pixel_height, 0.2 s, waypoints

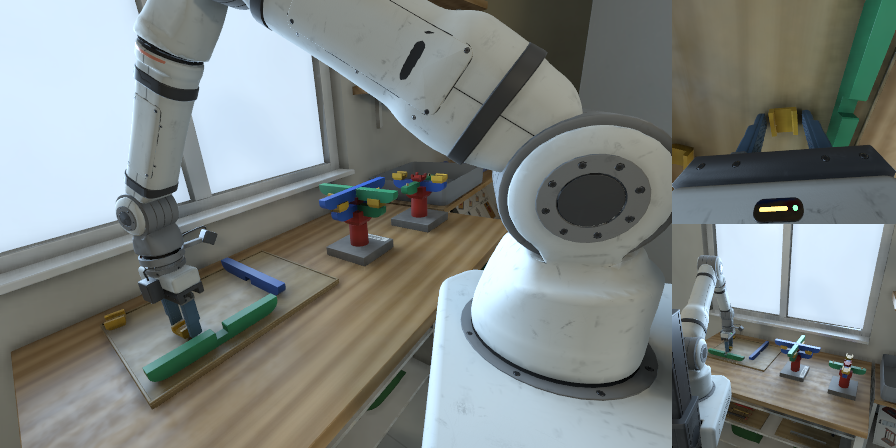R -318 345 480, 0 100 0, 84 0 -53, 47. Base. Camera 371, -4 35 94, 99 11 0

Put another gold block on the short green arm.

R185325024500499500460 B501500500
